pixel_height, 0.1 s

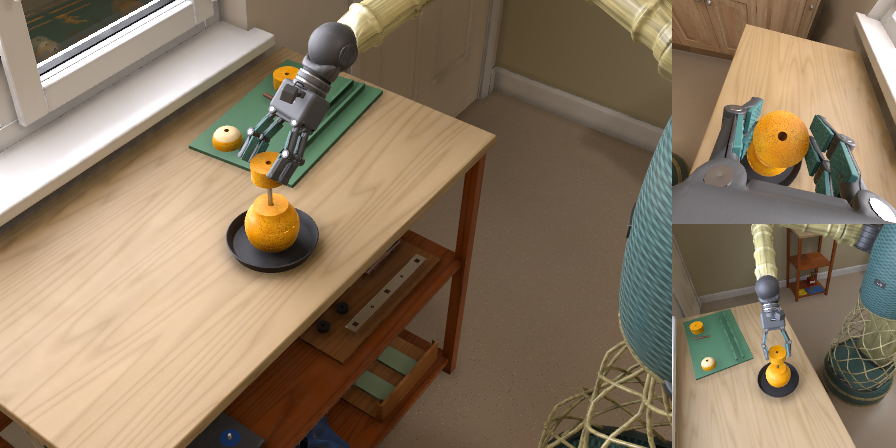R -120 1001 1249, -51 70 -51, -70 1 71, 63. Camera 1195, 0 67 74, 100 0 0

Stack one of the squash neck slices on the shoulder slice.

R265166188500500500494
